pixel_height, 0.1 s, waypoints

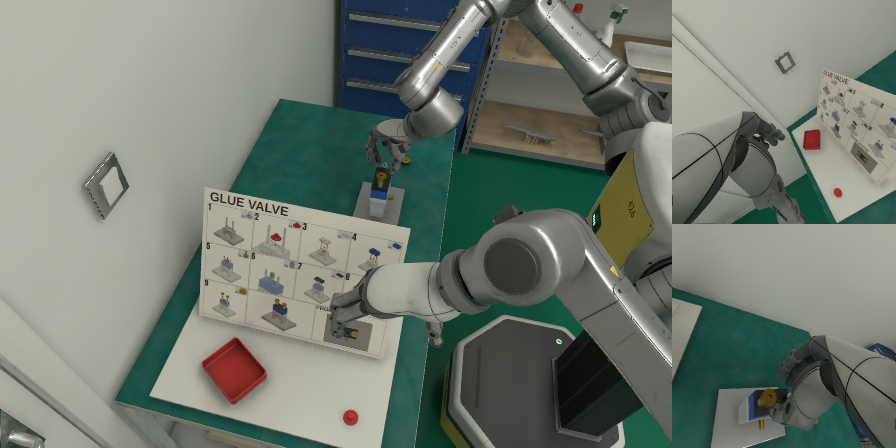R 130 774 838, 0 100 0, -68 0 74, 34, tips 14 25 134, 26 76 135, 6 76 135, -11 44 71. L 81 550 296, 0 100 0, 97 0 -23, 104, tips 9 10 133, 25 -112 135, 7 -113 135, -11 -113 131. Base. Camera 963, 2 77 64, 100 -2 0

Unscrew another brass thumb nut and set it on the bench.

R381166183500501500501t500500500i500501500m500500500r500500500 L389321413500500500500 B500500500
